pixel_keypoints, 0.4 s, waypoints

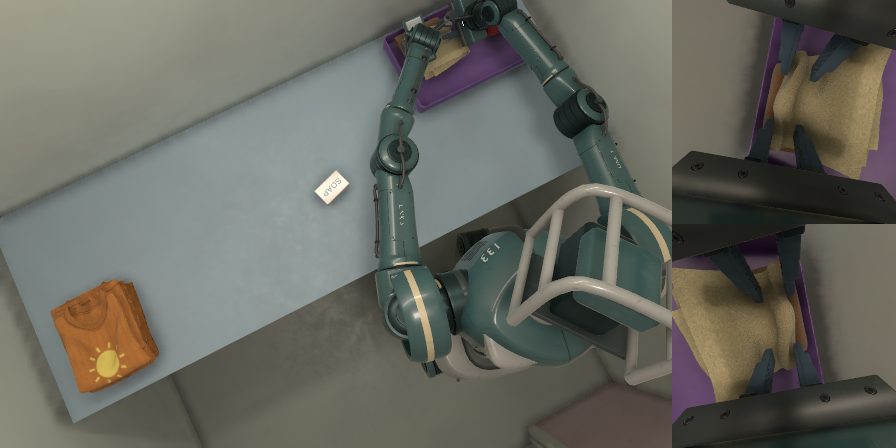R 286 -513 1288, -38 -14 92, -41 -86 -30, 28. L 210 -479 1280, 7 -35 93, 40 87 29, 28. Base. Camera 2061, 0 -13 -99

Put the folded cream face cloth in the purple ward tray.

R636194501611225502604195500 L583227503582243503574212502
